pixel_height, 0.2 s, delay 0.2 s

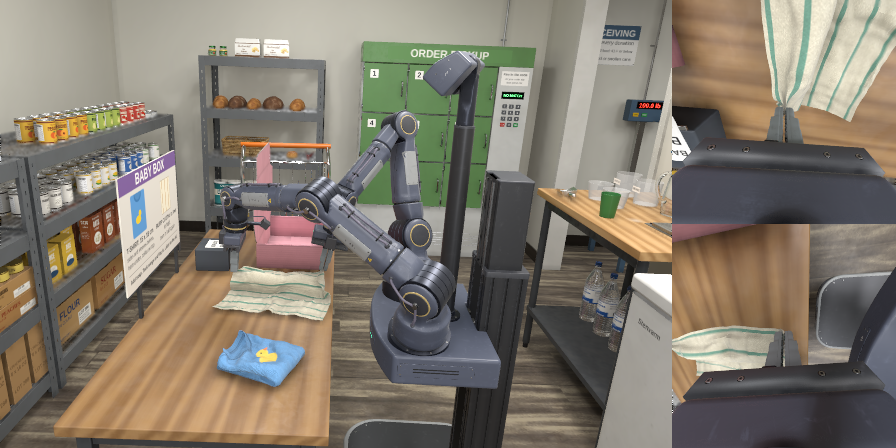R -16 586 1436, -20 98 7, 98 20 1, 3. L -284 589 1410, -6 100 6, 0 6 -100, 3. Base. Camera 666, 1 30 95, 100 -4 0

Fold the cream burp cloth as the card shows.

R323271052496500500503 L235272050496500496503 B500500500
